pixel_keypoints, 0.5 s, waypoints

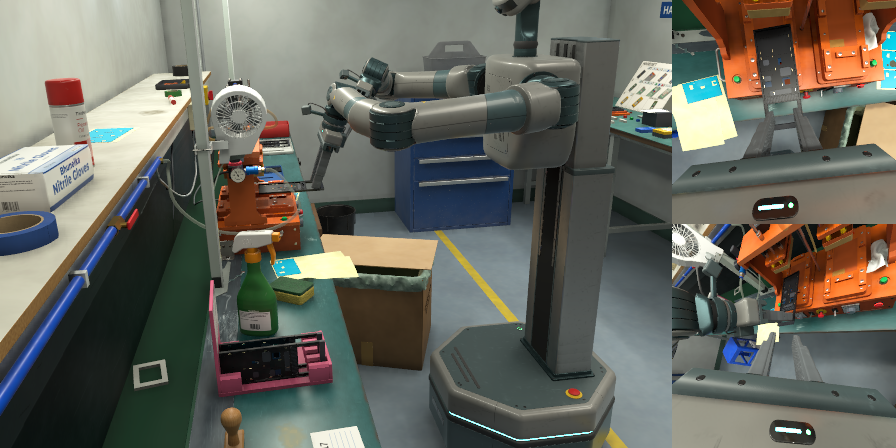R 20 -266 1823, -41 84 -36, -7 36 93, 31. L -59 -123 1759, -29 88 38, -14 -43 89, 35. Base. Camera 632, -3 -94 -33

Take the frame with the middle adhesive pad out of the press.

R519329496504368496503380496 L519382483503414503506438508 B500500500
